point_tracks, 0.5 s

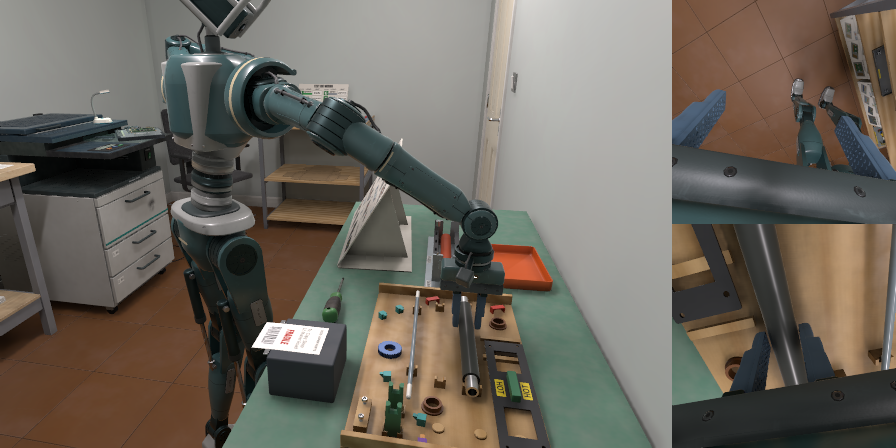R 254 188 903, 1 94 35, -98 -7 20, 30. L -249 -359 1708, 1 94 35, 62 27 -73, 110. Base. Camera 532, -1 -94 -35
0: (471.6, 263.6, 0.861)
1: (479.1, 321.0, 0.898)
2: (452.4, 318.2, 0.908)
10: (265.3, 91.6, 1.666)
11: (276.7, 127.5, 1.660)
12: (258.4, 123.4, 1.756)
base: (0.000, 0.000, 0.000)

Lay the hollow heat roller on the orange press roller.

0: (472.0, 259.2, 0.858)
1: (471.5, 316.1, 0.898)
2: (460.6, 315.0, 0.902)
